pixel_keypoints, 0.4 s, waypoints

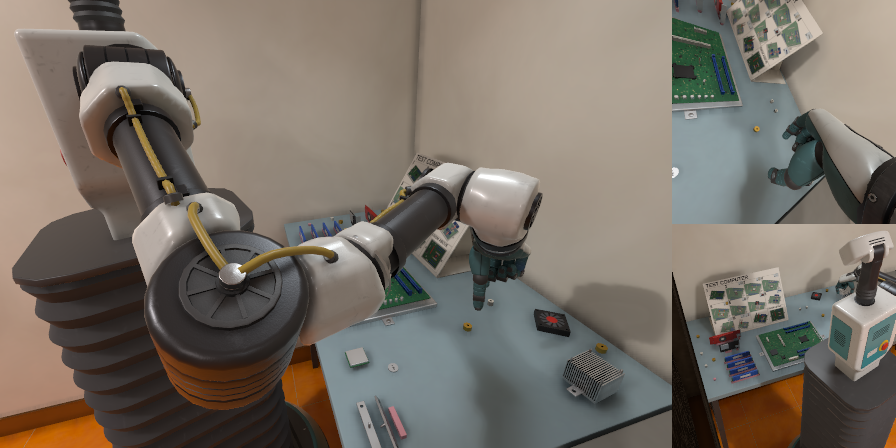R 249 113 527, 6 92 40, 54 -36 76, 33, tips 15 14 125, 15 80 125, 6 43 74, -10 41 66, -22 39 59. Base. Camera 510, -6 -91 -41

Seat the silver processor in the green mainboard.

R563555617551644628573627592t500500500i500500500m500500500r500500500l500500500 B500500500
